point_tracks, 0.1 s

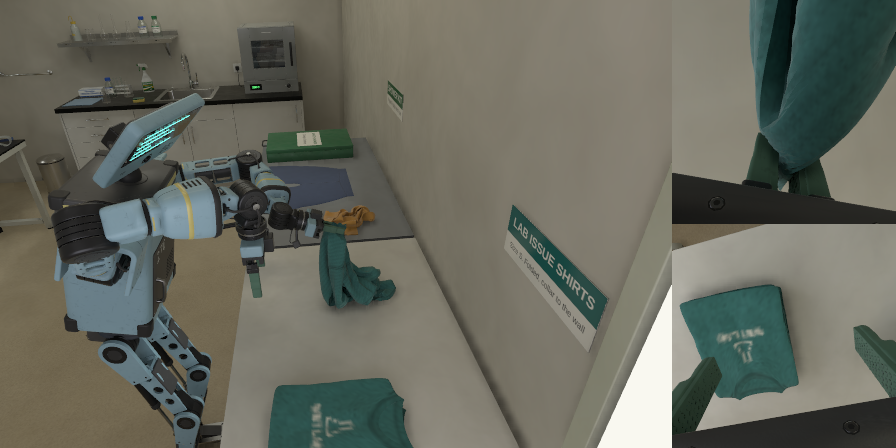R -185 126 1026, 3 86 50, -9 -50 86, 110. L 16 18 1436, 95 21 22, -9 -48 87, 9. Base. Camera 1042, -3 -87 -50
0: (251.6, 233.0, 0.966)
1: (256.1, 292.9, 0.970)
2: (259.7, 260.0, 1.082)
10: (305.1, 220.7, 1.410)
11: (339.2, 226.3, 1.449)
12: (340.1, 230.5, 1.424)
base: (0.000, 0.000, 0.000)

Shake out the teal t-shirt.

0: (251.5, 233.1, 0.965)
1: (256.0, 292.9, 0.970)
2: (259.6, 260.1, 1.082)
10: (295.8, 229.7, 1.421)
11: (329.5, 236.3, 1.460)
12: (330.1, 240.0, 1.439)
